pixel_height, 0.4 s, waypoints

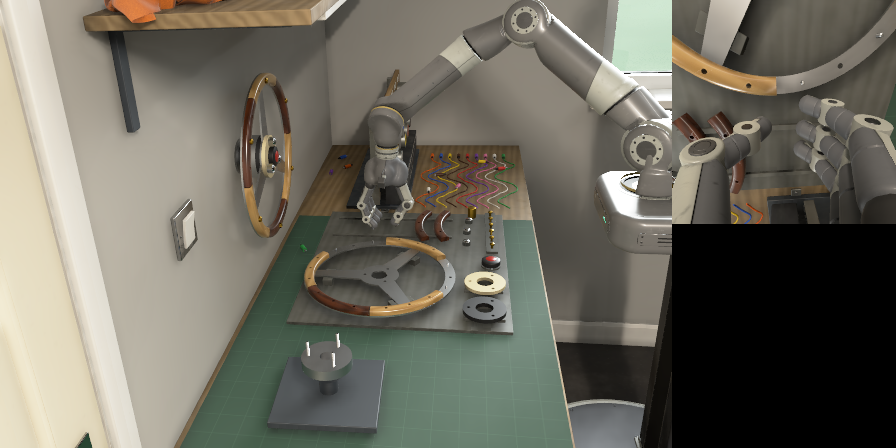R 87 795 1704, -5 100 1, -97 -5 25, 28, tips 0 -27 176, 30 25 178, 0 24 178, -30 24 178. Base. Camera 879, -2 43 90, 100 6 0

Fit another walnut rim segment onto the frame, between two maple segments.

R416207072500492498501t500499500i500499499m500500500r500500500 B500500500
